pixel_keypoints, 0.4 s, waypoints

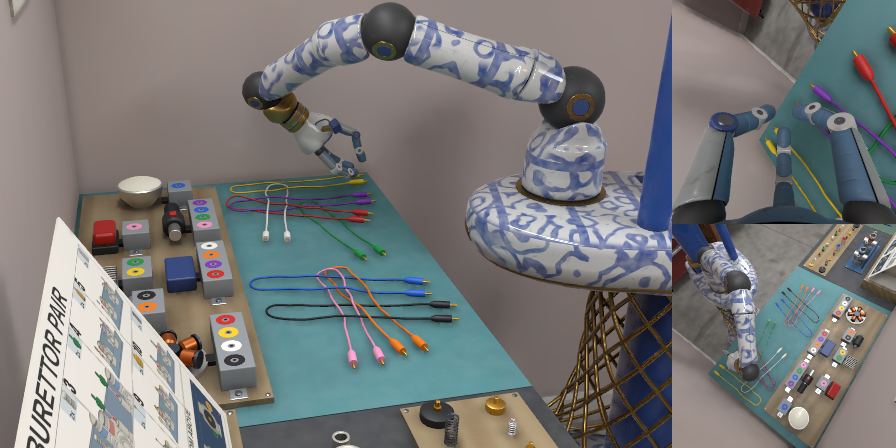R 36 -124 1712, 73 54 42, -65 74 17, 24, tips 0 -20 147, 17 9 147, -17 10 147. Base. Camera 1476, 1 -91 -41

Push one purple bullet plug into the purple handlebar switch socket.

R474359500524396500508422500i500500500m500500500 B549514500
